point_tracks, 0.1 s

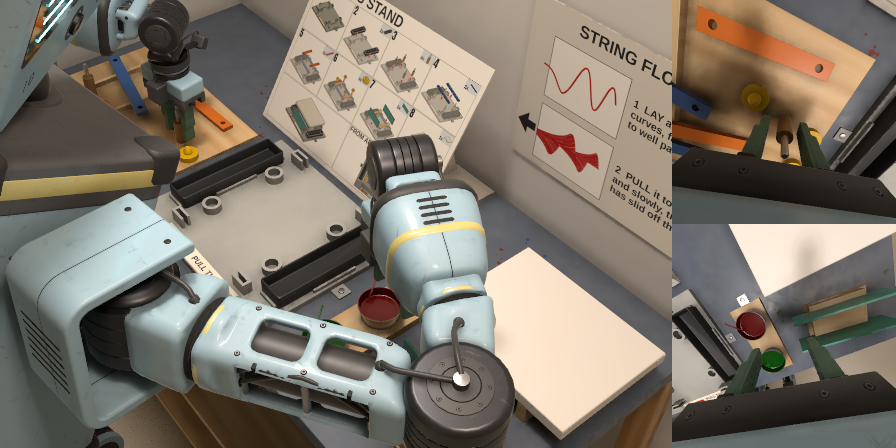R 76 85 1134, 1 72 69, 43 62 -65, 62. L -279 -173 1564, 0 72 69, 73 47 -49, 38. Base. Camera 995, -1 -72 -69
0: (397.8, 222.2, 1.051)
1: (379.2, 267.9, 1.161)
2: (409.4, 310.6, 1.107)
10: (170.3, 70.2, 1.481)
11: (189.7, 133.4, 1.550)
12: (168.7, 119.9, 1.579)
base: (0.000, 0.000, 0.000)

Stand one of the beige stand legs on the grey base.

0: (397.8, 222.3, 1.051)
1: (379.2, 268.0, 1.161)
2: (409.3, 310.7, 1.107)
10: (170.2, 70.2, 1.481)
11: (184.5, 130.1, 1.557)
12: (173.7, 123.1, 1.572)
